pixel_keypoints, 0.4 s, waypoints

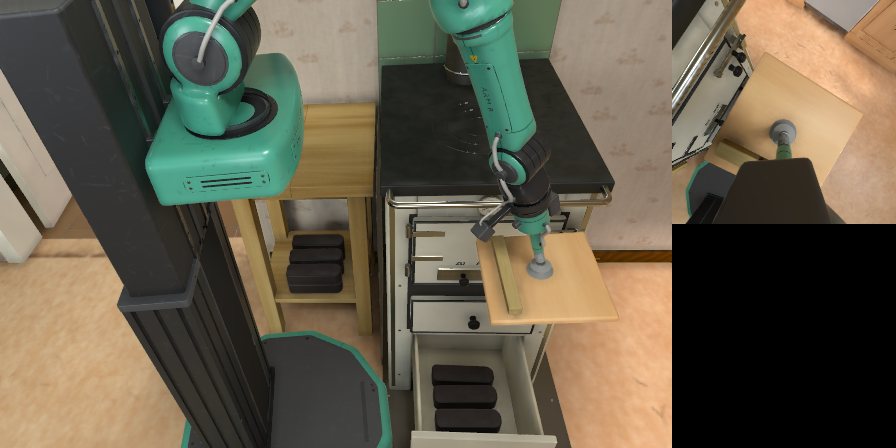R 367 84 888, 39 66 64, 48 45 -75, 0. Camera 1493, -8 -73 -68

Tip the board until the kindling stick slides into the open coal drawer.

R695503500701563500709572500
